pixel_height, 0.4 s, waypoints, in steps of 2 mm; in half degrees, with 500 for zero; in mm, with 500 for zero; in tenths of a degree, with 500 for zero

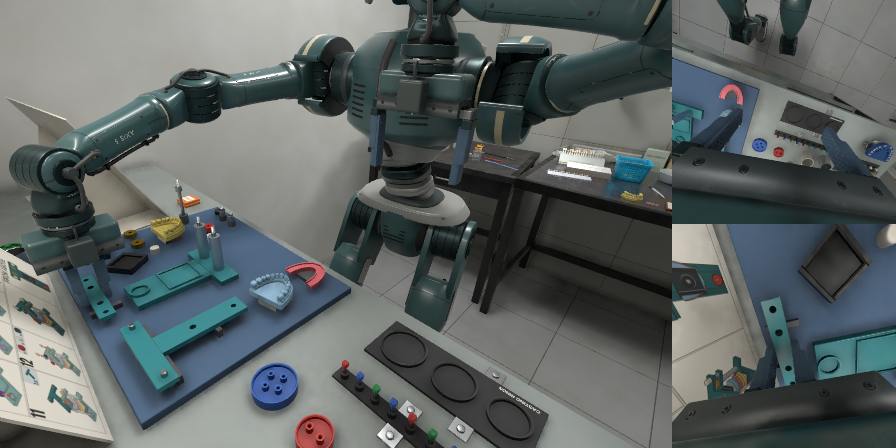R -380 363 439, 0 100 0, 69 0 72, 21. L 114 144 466, 0 100 0, 80 0 -60, 110. Base. Camera 1249, 1 46 89, 100 -3 0

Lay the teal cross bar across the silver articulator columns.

R150227488500500500479 B500500500
